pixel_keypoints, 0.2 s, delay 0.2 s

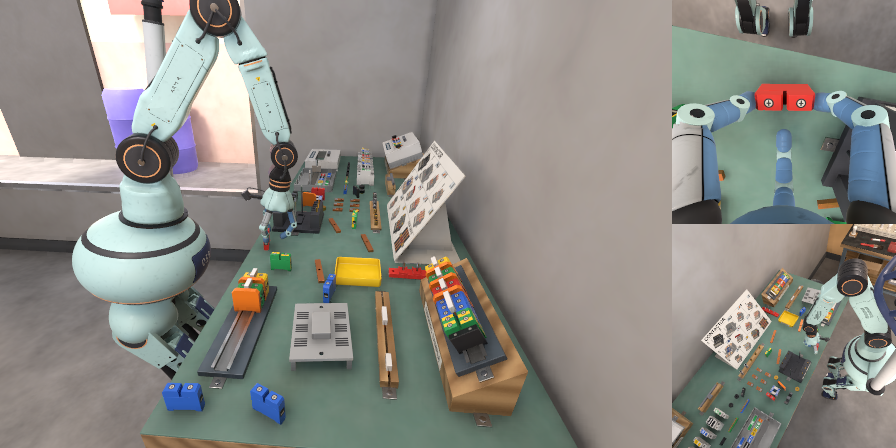R -190 31 998, -19 89 41, 39 -32 86, 51, tips 0 -37 146, 32 21 146, -23 13 144. Base. Camera 1328, 1 -90 -44

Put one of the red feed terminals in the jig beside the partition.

R441452489432512498441504481t500513497i486488496m505497499
